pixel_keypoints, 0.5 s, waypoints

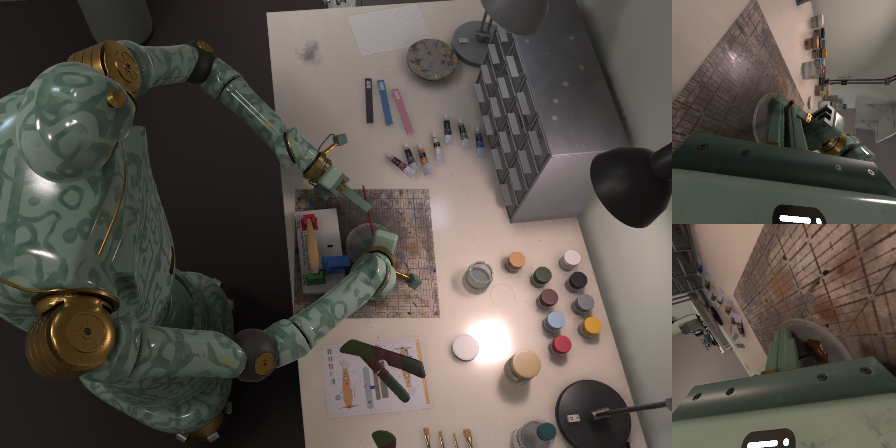R 116 34 1473, 21 -34 92, -23 89 38, 0. L 63 -40 1450, 77 61 22, 16 14 -98, 4. Base. Camera 1354, 3 -44 -90

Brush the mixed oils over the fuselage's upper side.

R541552505550517505548528505 L478423500520474503519472498 B500500500
